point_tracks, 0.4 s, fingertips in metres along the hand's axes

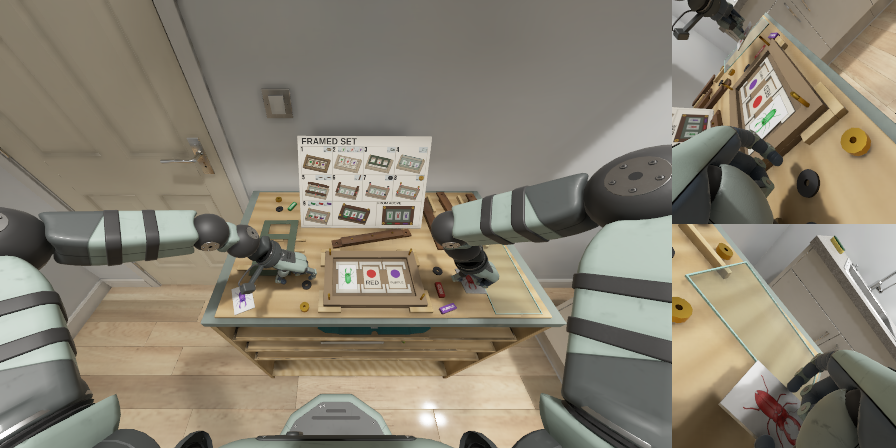R 357 153 598, 0 68 74, 100 2 -2, 29, tips 13 11 91, 13 69 92, 6 37 55, -8 34 50. L -104 152 606, -2 68 73, -98 13 -15, 38, tips 13 -4 96, 13 -74 98, 6 -36 62, -9 -34 55. Base. Head 0 47. Camera 1449, 0 -68 -73
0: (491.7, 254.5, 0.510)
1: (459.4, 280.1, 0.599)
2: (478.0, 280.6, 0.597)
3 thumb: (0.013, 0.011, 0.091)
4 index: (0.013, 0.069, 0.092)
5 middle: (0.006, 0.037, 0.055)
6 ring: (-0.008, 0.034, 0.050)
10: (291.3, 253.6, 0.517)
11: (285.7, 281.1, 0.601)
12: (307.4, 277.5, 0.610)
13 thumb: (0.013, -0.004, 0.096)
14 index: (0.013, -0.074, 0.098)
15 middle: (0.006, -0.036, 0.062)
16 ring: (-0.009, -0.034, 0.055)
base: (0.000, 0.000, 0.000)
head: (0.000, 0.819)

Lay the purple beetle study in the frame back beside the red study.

0: (467.6, 249.4, 0.510)
1: (444.2, 279.5, 0.592)
2: (451.9, 272.6, 0.605)
3 thumb: (0.013, 0.015, 0.090)
4 index: (0.014, 0.063, 0.091)
5 middle: (0.006, 0.038, 0.053)
6 ring: (-0.008, 0.035, 0.048)
10: (240.7, 261.8, 0.505)
11: (242.7, 290.6, 0.586)
12: (265.4, 283.8, 0.600)
13 thumb: (0.013, -0.004, 0.097)
